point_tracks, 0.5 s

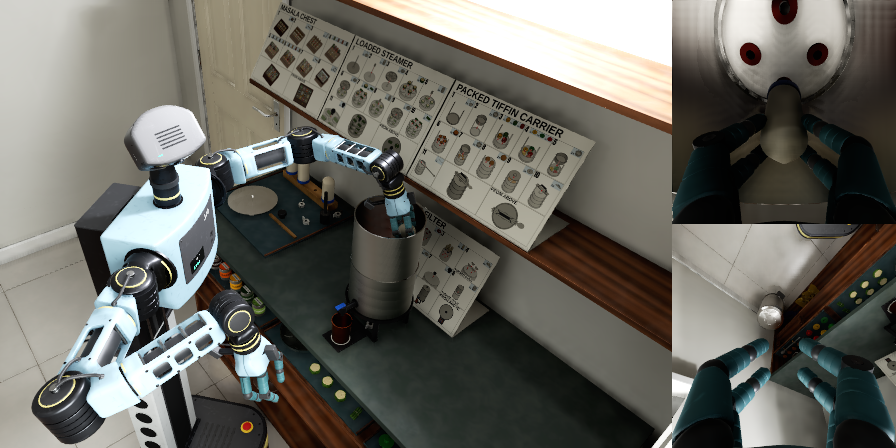R -140 339 1108, 24 79 56, 18 -60 78, 30, tips 18 -23 131, 19 23 131, -19 23 131, -19 -24 131. L 200 19 1508, 31 77 56, 14 -62 77, 34, tips 19 25 131, 19 -25 131, -19 -23 130, -19 23 131. Base. Camera 1317, 5 -78 -62
0: (248.8, 347.6, 1.041)
1: (264.5, 396.0, 1.089)
2: (271.3, 375.7, 1.128)
3: (0.018, -0.023, 0.131)
4: (0.019, 0.023, 0.131)
5: (-0.019, 0.023, 0.131)
6: (-0.019, -0.024, 0.131)
10: (395.1, 196.0, 1.441)
11: (405.9, 224.0, 1.528)
12: (405.2, 235.9, 1.487)
13: (0.019, 0.025, 0.131)
14: (0.019, -0.025, 0.131)
15: (-0.019, -0.023, 0.130)
16: (-0.019, 0.023, 0.131)
base: (0.000, 0.000, 0.000)

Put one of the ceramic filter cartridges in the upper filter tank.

0: (248.8, 347.7, 1.041)
1: (264.5, 396.2, 1.089)
2: (271.3, 375.9, 1.128)
3: (0.018, -0.024, 0.131)
4: (0.019, 0.024, 0.131)
5: (-0.019, 0.024, 0.131)
10: (394.5, 197.9, 1.445)
11: (405.2, 227.4, 1.527)
12: (404.6, 235.9, 1.497)
13: (0.019, 0.009, 0.125)
14: (0.022, 0.001, 0.120)
15: (-0.016, -0.002, 0.123)
16: (-0.016, 0.001, 0.122)
